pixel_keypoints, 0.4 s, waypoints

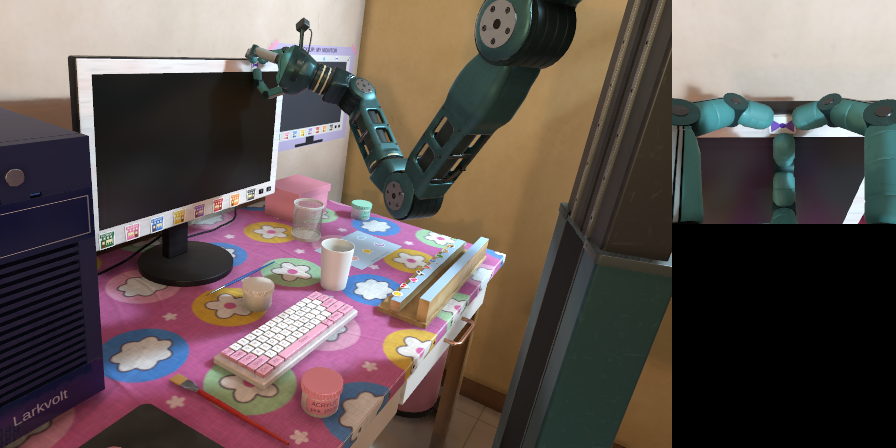R -178 -351 1115, -84 -29 46, 39 25 89, 18, tips 0 -18 136, 14 8 136, -15 9 136. Base. Camera 548, 11 -93 -36

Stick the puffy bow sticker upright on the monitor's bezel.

R462272500412251497423267503t500497501i503501501m497501501 B500500500
